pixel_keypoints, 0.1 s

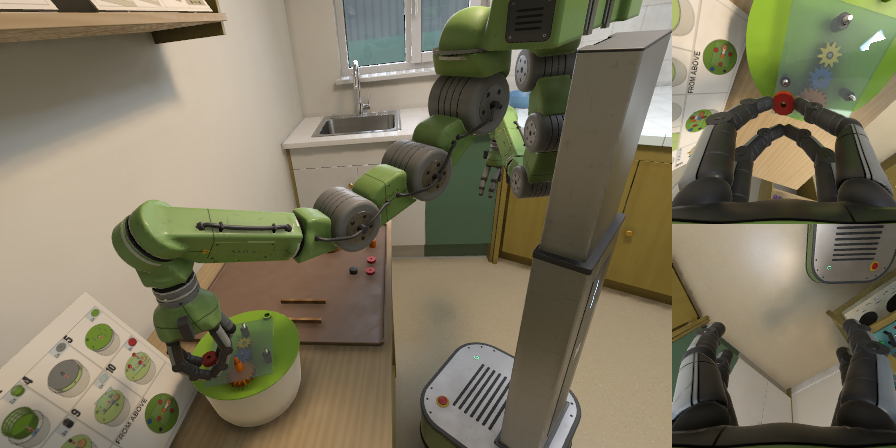R 604 -143 1357, 12 86 49, -71 42 -57, 126, tips 18 -74 147, 18 74 147, -18 74 147, -18 -74 147. L -211 232 596, 12 86 49, 93 -26 24, 19, tips 18 17 146, 18 -19 147, -18 -5 146, -18 6 146. Base. Camera 647, -12 -86 -49

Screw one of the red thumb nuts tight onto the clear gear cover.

R660397500i500500500m500500500r500500500 L352626501381702498366709504t500487494i500520492m500518490r500483491 B500500500
